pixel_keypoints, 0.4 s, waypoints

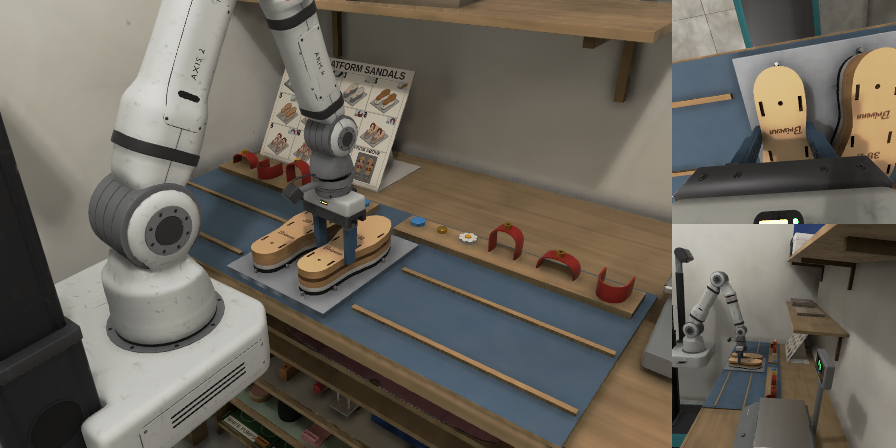R -1 48 1085, 4 88 47, -72 -31 63, 60. Base. Camera 1390, -3 -88 -48

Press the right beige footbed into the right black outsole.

R496457505513555507486535502
